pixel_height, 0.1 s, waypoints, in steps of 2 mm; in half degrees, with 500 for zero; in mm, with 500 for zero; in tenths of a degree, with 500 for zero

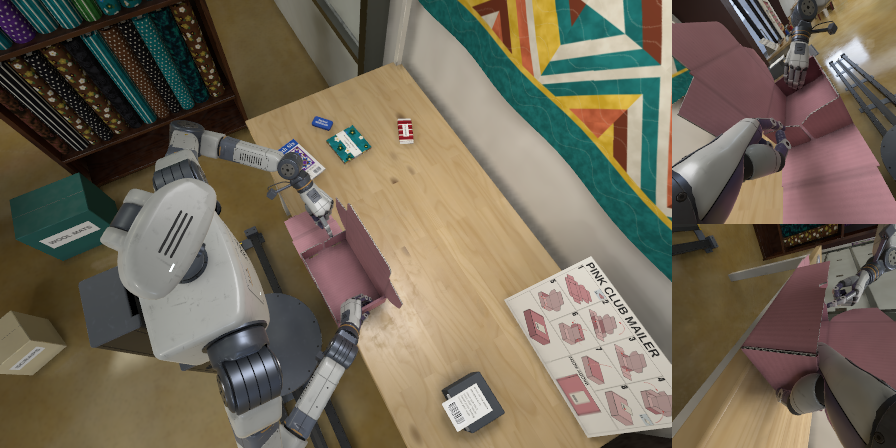R 65 1200 223, 63 75 21, -36 4 93, 6, tips 12 40 123, 21 60 124, 4 61 125, -13 62 121, -28 61 109. L -75 1156 517, 14 98 -15, -68 21 71, 0, tips 33 -78 94, 29 -110 121, 5 -41 64, -10 -38 58, -22 -37 55. Base. Camera 2021, -2 92 40, 100 2 0

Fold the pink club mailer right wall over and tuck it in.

R364312404501499497498t500499500i500500499m500501500r500500500l500500500 L321220432499500501500t500500501i500502501m500500500r500500500l500500500 B500500500
